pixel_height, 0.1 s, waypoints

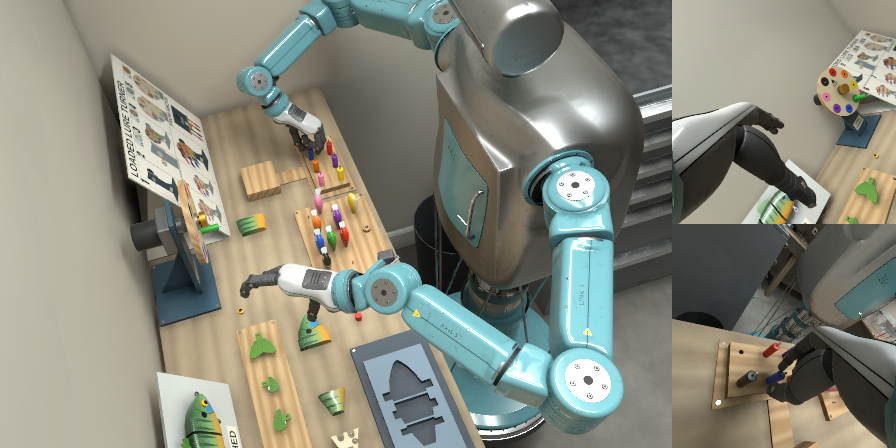R -150 1130 1140, 1 100 0, 93 0 -36, 14, tips 15 26 125, 16 67 125, 6 44 74. L -160 918 576, -50 86 10, 83 51 -20, 96, tips 15 12 123, 21 -106 124, 4 -106 125. Base. Camera 1182, -6 78 62, 100 8 0

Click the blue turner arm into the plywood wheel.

R309148050500500500499t499501499i500500500m500500500 L280301264500500500500 B500500500
